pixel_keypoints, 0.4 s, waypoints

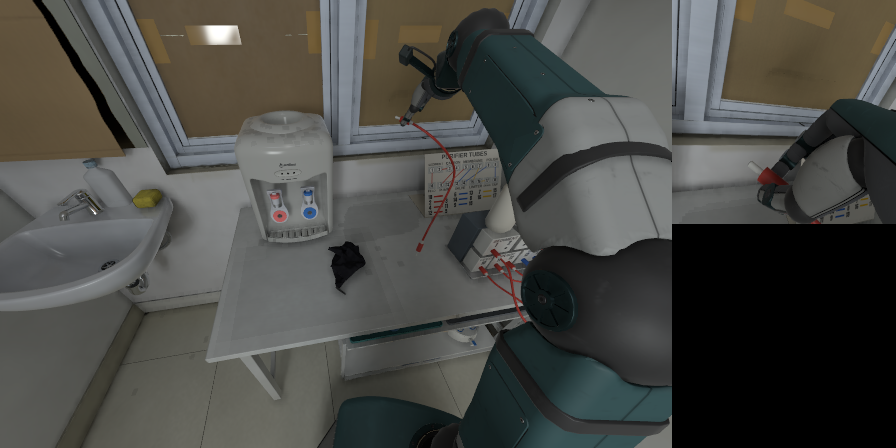R 178 -264 560, -31 42 85, 45 -73 52, 3, tips 17 33 124, 16 58 125, 6 45 63. Base. Camera 1397, 0 -75 -66

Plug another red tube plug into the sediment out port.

R602269502568344505570339498t502513496i502487495m500500500 B500500500
